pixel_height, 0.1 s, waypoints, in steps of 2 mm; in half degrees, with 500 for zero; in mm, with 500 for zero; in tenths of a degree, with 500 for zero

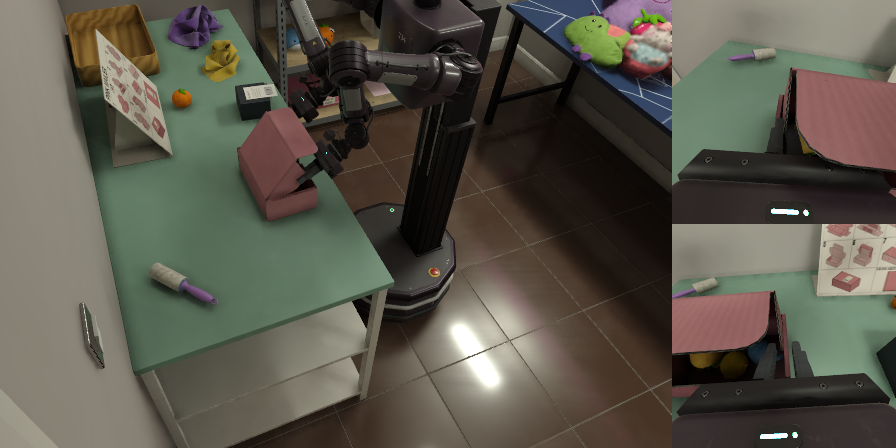R -136 1089 1392, -79 50 -36, -42 -2 91, 22. L -59 1105 1156, -78 48 -39, -46 -4 89, 2. Base. Camera 2015, 3 75 66, 100 -4 0

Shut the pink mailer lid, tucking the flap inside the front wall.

R275114471534479491540 L299178455499500500499 B500500500
